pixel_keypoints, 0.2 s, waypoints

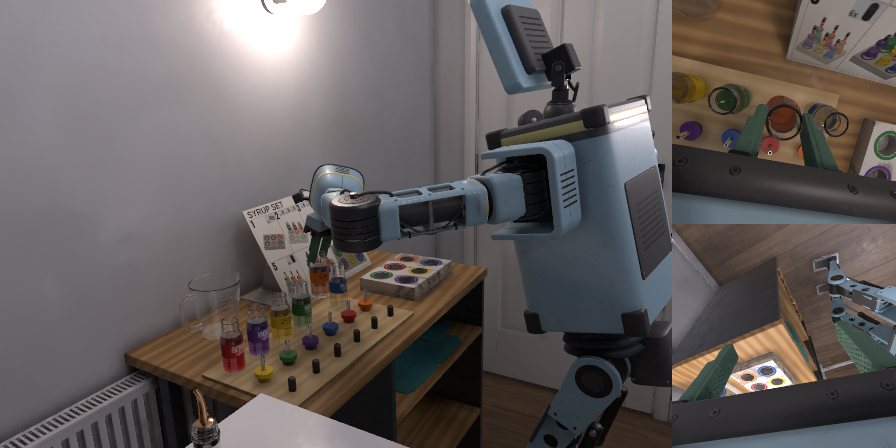R 588 -117 1767, -13 99 8, 68 15 -71, 110. L -46 78 1403, -21 87 44, 56 -25 79, 37. Base. Camera 1470, -5 -96 -26

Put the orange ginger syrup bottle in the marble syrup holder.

R688388500 L491449492484512482479516502
